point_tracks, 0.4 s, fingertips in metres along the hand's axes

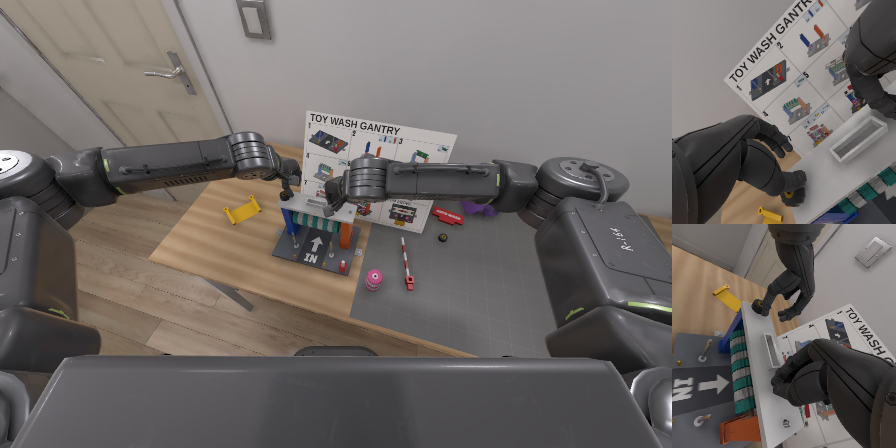R -1 -43 577, 0 55 83, -48 -73 48, 0, tips 13 37 104, 20 42 104, 5 41 104, -8 36 47, -18 35 43. L -118 -99 606, 0 56 83, -29 80 -53, 28, tips 19 -18 104, 20 -58 105, 6 -59 105, -9 -36 47, -19 -35 43. Base. Head 0 56. Camera 625, 0 -55 -83
0: (334.5, 171.7, 0.476)
1: (336.4, 209.1, 0.572)
2: (332.7, 203.6, 0.581)
3 thumb: (0.013, 0.037, 0.104)
4 index: (0.020, 0.042, 0.104)
5 middle: (0.005, 0.041, 0.104)
6 ring: (-0.008, 0.036, 0.047)
7 little: (-0.018, 0.035, 0.043)
10: (282.7, 149.5, 0.506)
11: (287.8, 192.8, 0.593)
12: (294.8, 180.1, 0.619)
13 thumb: (0.019, -0.018, 0.104)
14 index: (0.020, -0.058, 0.105)
15 middle: (0.006, -0.059, 0.105)
16 ring: (-0.009, -0.036, 0.047)
17 little: (-0.019, -0.035, 0.043)
base: (0.000, 0.000, 0.000)
head: (0.005, 0.985)

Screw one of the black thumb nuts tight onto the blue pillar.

0: (334.4, 174.7, 0.486)
1: (336.5, 210.9, 0.581)
2: (332.9, 205.6, 0.591)
3 thumb: (0.014, 0.047, 0.100)
4 index: (0.019, 0.039, 0.103)
5 middle: (0.004, 0.037, 0.102)
6 ring: (-0.009, 0.035, 0.047)
10: (280.2, 152.7, 0.502)
11: (284.9, 197.0, 0.587)
12: (293.4, 181.9, 0.617)
13 thumb: (0.009, -0.010, 0.104)
14 index: (0.020, -0.059, 0.105)
17 little: (-0.018, -0.035, 0.042)
